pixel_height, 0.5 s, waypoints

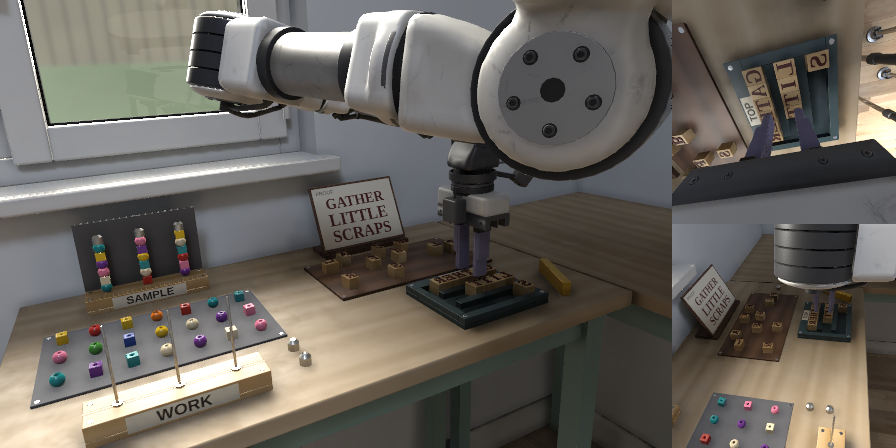R 198 287 727, 0 100 0, 44 0 -90, 30. Base. Camera 336, -2 27 96, 100 6 0

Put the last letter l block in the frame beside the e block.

R437234050499501501507 B500500500
